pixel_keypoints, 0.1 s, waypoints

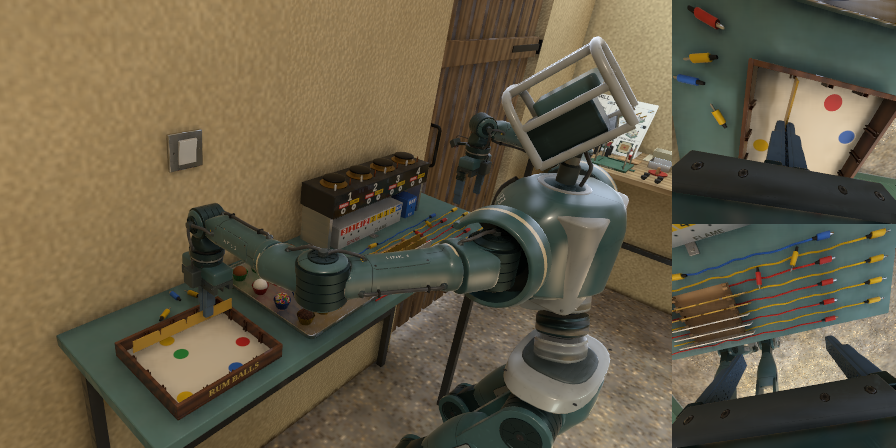R 388 -87 1486, -9 89 45, 67 -28 69, 110. L -273 181 1062, -12 90 43, 74 37 -56, 1. Base. Camera 731, 10 -89 -45

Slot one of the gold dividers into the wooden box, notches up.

R638397500618463499640447500 L371555503373629505369624501 B500500500
